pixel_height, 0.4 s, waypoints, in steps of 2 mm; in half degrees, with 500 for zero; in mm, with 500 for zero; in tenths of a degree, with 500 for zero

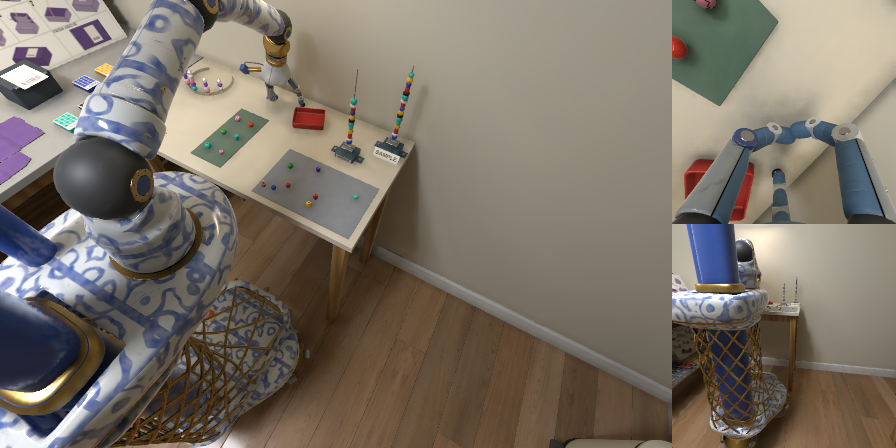R -164 672 913, -15 98 15, 33 -9 94, 55, tips 0 6 136, 10 11 138, -78 36 144. Base. Camera 1479, 5 84 54, 100 -6 0

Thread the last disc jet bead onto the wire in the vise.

R273098403500500501482t500506495i492490494m518506506 B500500500
